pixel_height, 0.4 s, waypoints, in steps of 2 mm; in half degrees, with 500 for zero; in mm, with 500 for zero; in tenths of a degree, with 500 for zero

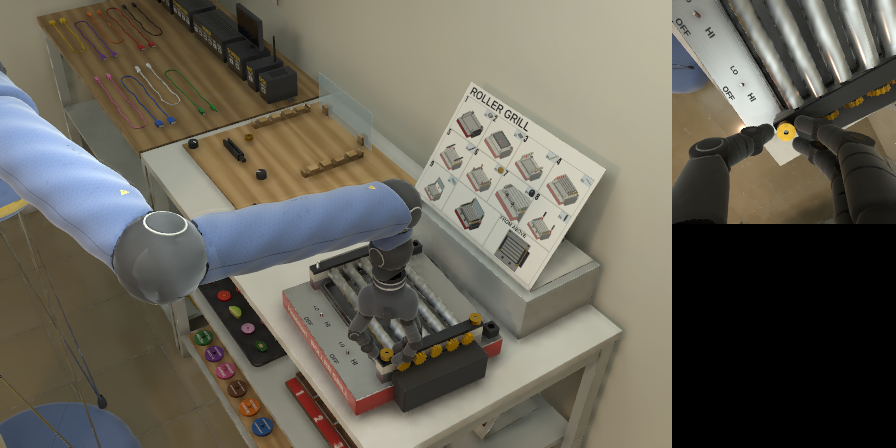R 96 1141 1015, 1 100 1, 100 0 -10, 24, tips 0 -24 176, 15 23 178, -15 23 177. Base. Camera 2160, 0 63 78, 100 0 0

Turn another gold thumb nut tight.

R385350510500411500505t500498500i500502500m500503500 B500500500
